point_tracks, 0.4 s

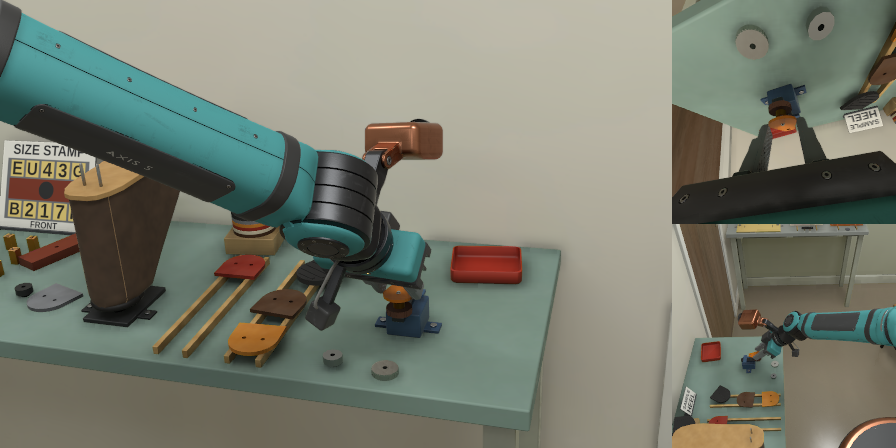R 71 70 971, 35 40 85, -90 -12 42, 34. Camera 534, -7 -91 -40
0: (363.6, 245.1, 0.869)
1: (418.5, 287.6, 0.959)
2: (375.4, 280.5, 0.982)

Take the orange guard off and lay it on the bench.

0: (388.3, 240.0, 0.845)
1: (438.0, 283.5, 0.937)
2: (401.4, 277.6, 0.956)
